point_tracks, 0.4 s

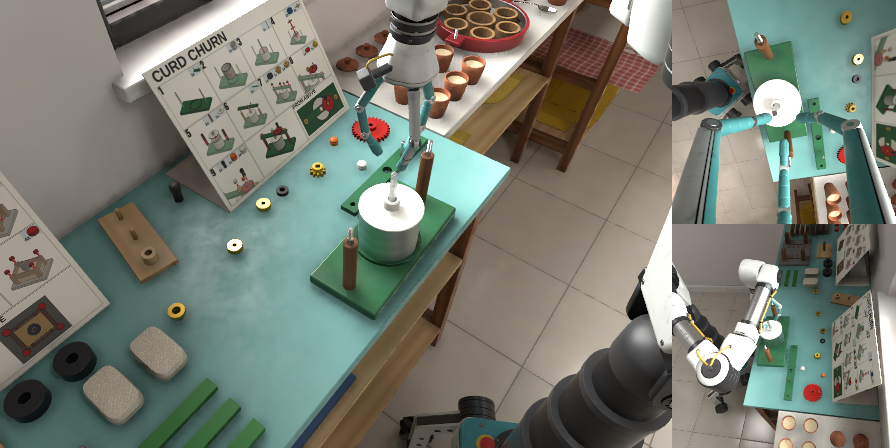R 96 -114 804, -1 66 76, -21 -74 64, 43, tips 0 -28 199, 24 14 200, -24 14 199. Base. Camera 1556, 0 -65 -76
0: (403.7, 87.6, 0.714)
1: (400.8, 165.0, 0.784)
2: (389.6, 139.5, 0.824)
3: (0.000, -0.028, 0.199)
4: (0.024, 0.014, 0.200)
5: (-0.024, 0.014, 0.199)
base: (0.000, 0.000, 0.000)

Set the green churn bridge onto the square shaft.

0: (397.7, 79.7, 0.804)
1: (403.0, 149.9, 0.875)
2: (379.3, 126.9, 0.916)
3: (0.000, -0.034, 0.199)
4: (0.029, 0.016, 0.200)
5: (-0.029, 0.017, 0.199)
